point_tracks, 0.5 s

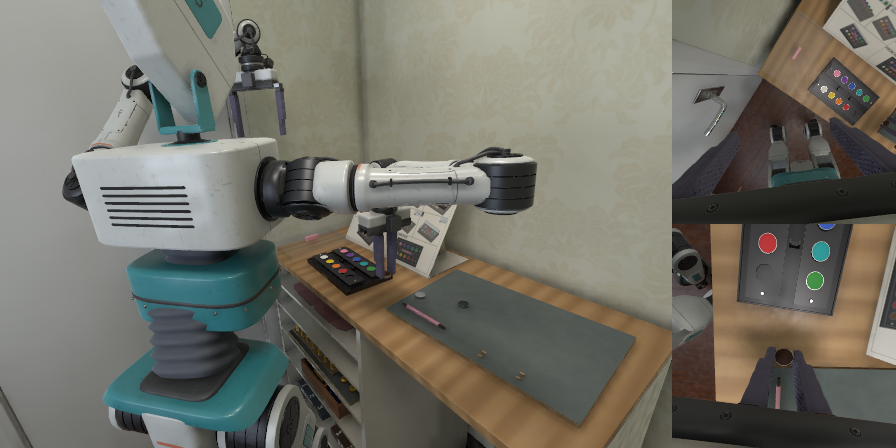R 131 122 836, 7 94 33, 87 -22 45, 25. L -224 -276 960, 7 94 33, 97 2 -25, 128. Base. Camera 480, -7 -94 -33
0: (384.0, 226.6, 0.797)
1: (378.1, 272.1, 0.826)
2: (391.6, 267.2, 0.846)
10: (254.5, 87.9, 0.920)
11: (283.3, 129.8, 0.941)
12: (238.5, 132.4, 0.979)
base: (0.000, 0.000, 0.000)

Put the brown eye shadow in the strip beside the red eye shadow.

0: (347.8, 224.2, 0.868)
1: (344.7, 265.7, 0.900)
2: (355.3, 262.2, 0.916)
10: (254.4, 88.0, 0.921)
11: (283.2, 129.8, 0.941)
12: (238.5, 132.4, 0.979)
